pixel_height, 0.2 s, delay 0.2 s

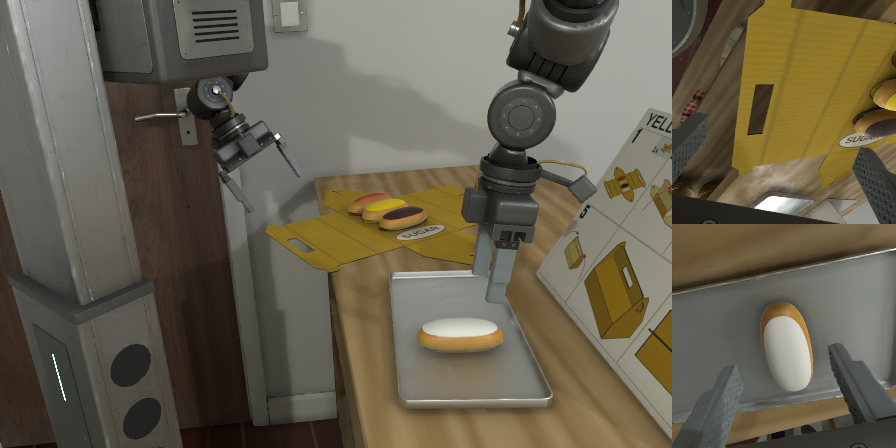R 173 324 640, -14 99 0, -1 0 -100, 66. L -139 315 1053, 51 86 -9, 78 -41 47, 110. Base. Camera 422, -2 35 94, 100 5 0

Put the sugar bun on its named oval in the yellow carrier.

R480293077500502500500 L272188107 B500500500
